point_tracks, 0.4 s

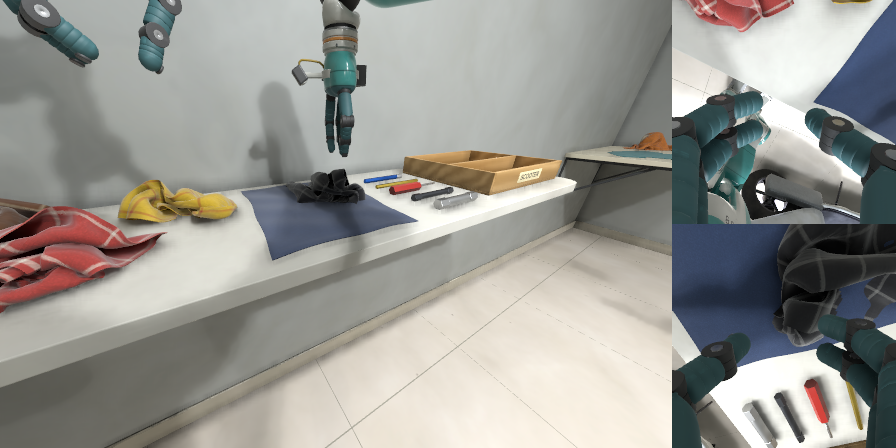R 8 -155 443, 1 91 42, -20 -41 89, 48, tips 0 -33 146, 12 32 147, -12 32 147. L -188 -152 190, 1 90 43, 58 -36 74, 30, tips 0 24 146, 12 -23 146, -12 -23 146. Base. Head -15 25. Camera 168, 0 -91 -42
0: (339.2, 72.4, 0.392)
1: (343.2, 146.6, 0.412)
2: (335.7, 143.1, 0.473)
3: (0.000, -0.033, 0.146)
4: (0.012, 0.032, 0.147)
5: (-0.012, 0.032, 0.147)
10: (30.0, -196.0, 0.139)
11: (148.6, 50.9, 0.209)
12: (71.5, 37.2, 0.172)
13: (0.000, 0.024, 0.146)
14: (0.012, -0.023, 0.146)
15: (-0.012, -0.023, 0.146)
base: (0.000, 0.000, 0.000)
head: (-0.262, 0.437)

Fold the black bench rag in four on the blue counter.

0: (339.1, 85.7, 0.411)
1: (342.6, 156.1, 0.429)
2: (335.9, 151.2, 0.495)
3: (0.000, -0.036, 0.146)
4: (0.012, 0.035, 0.147)
5: (-0.012, 0.035, 0.147)
10: (30.1, -195.7, 0.139)
11: (148.7, 50.9, 0.209)
12: (71.4, 37.3, 0.172)
head: (-0.263, 0.437)
